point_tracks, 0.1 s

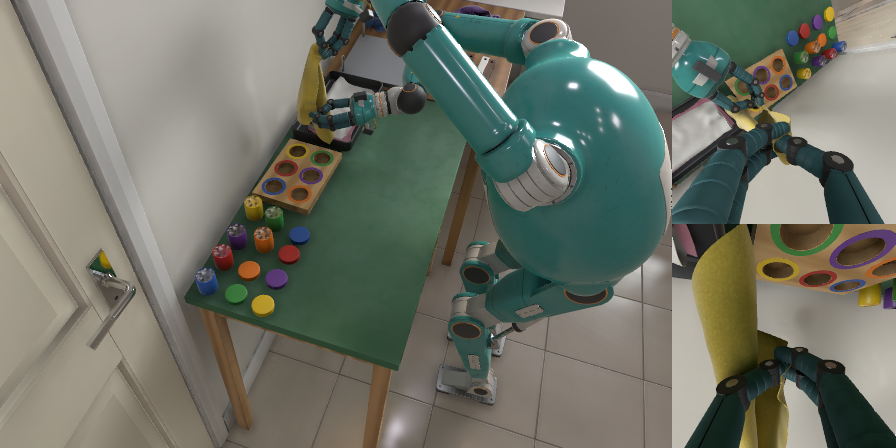R -48 -264 1362, -97 15 17, 2 79 -61, 0, tips 0 -2 145, 12 -2 145, -12 3 147. L -30 -389 1236, -43 76 48, -70 6 -71, 0, tips 0 -2 141, 12 -2 145, -12 -3 146. Base. Camera 1009, 1 -65 -76
0: (363.5, 106.9, 1.342)
1: (315.7, 113.2, 1.368)
2: (315.6, 118.7, 1.356)
3: (0.000, -0.002, 0.145)
4: (0.012, -0.002, 0.145)
5: (-0.012, 0.003, 0.147)
10: (345.3, -2.1, 1.178)
11: (318.5, 48.6, 1.229)
12: (324.9, 50.0, 1.243)
13: (0.000, -0.002, 0.141)
14: (0.012, -0.002, 0.145)
15: (-0.012, -0.003, 0.146)
base: (0.000, 0.000, 0.000)

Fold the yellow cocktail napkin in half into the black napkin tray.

0: (365.9, 101.2, 1.346)
1: (318.5, 109.2, 1.373)
2: (318.7, 114.9, 1.362)
3: (0.000, 0.028, 0.123)
4: (0.012, -0.023, 0.131)
5: (-0.012, -0.024, 0.130)
10: (343.7, -1.5, 1.164)
11: (320.9, 49.3, 1.233)
12: (327.8, 49.4, 1.245)
13: (0.000, -0.023, 0.125)
14: (0.012, 0.019, 0.133)
15: (-0.012, 0.019, 0.132)
